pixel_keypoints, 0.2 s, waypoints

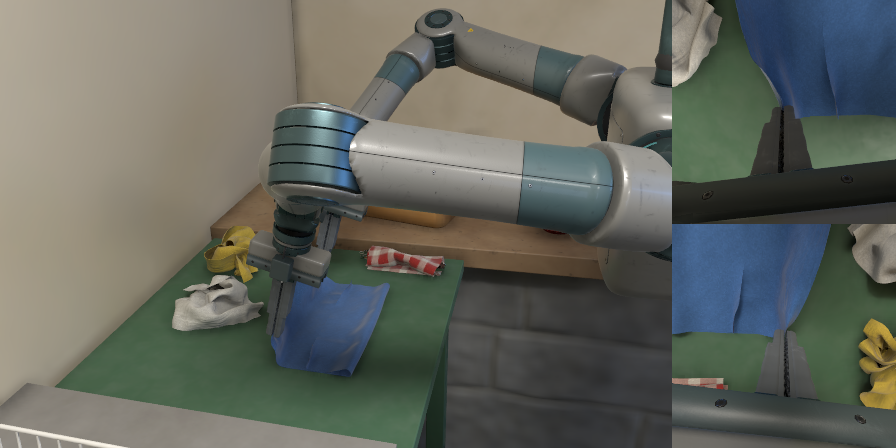R -28 71 1432, -20 87 45, -94 -30 17, 2. L -105 180 1192, -19 87 45, 94 30 -17, 2. Base. Camera 694, -4 -92 -39

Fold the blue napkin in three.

R514472491504550493491542493 L469565490459653492444644492 B500500500
